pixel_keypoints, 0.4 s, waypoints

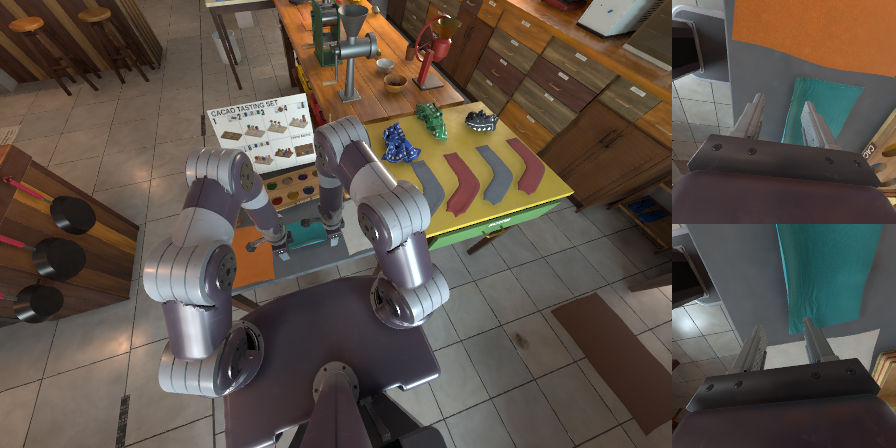R -19 48 875, -2 46 89, -30 -85 43, 52. L -195 98 848, -1 46 89, -29 -85 43, 52. Base. Camera 845, 0 -49 -87

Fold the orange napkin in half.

R493487476496523475491499479 L438509475444519478447544474 B500500500
